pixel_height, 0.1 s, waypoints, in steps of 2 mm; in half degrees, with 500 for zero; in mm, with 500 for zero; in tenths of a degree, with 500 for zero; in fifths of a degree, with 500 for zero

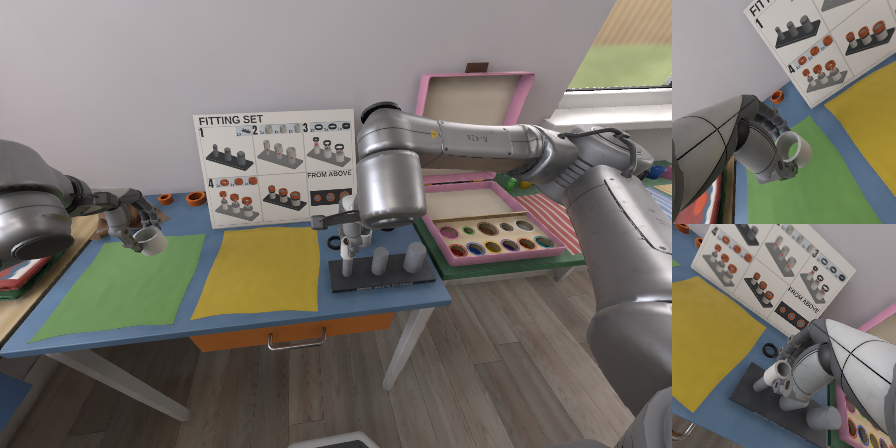R 29 371 351, -2 100 2, -14 -2 99, 22, tips 15 31 134, 26 70 136, 7 68 135, -12 47 60. L -402 368 371, 0 100 0, 14 0 -99, 41, tips 14 -20 134, 27 -79 135, 7 -77 135, -11 -47 60. Base. Head -8 42. Camera 1245, 0 67 74, 100 0 0

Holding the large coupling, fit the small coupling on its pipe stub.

R349246432499500498485t503528490i497482494m499487495r500499500 L144234438500500500486t497479496i497513498m500508498r500500500 B499500500 E501499
